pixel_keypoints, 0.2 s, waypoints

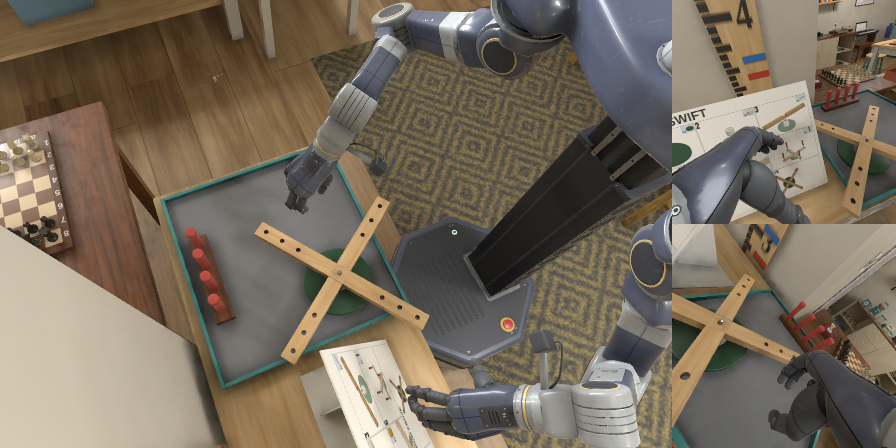R -51 -56 971, -3 31 95, -74 63 -23, 37, tips 15 21 124, 24 73 125, 6 73 125, -10 40 67, -22 39 60. L 176 251 744, -23 -5 97, 91 -36 19, 96, tips 15 12 123, 21 -106 124, 4 -106 125, -13 -107 122, -28 -104 102. Base. Camera 985, 4 -39 -92

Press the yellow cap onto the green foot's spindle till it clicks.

R476410513485427514461451514t500500500i500500500m500500500r499500500l501501500 L647779500 B500500500
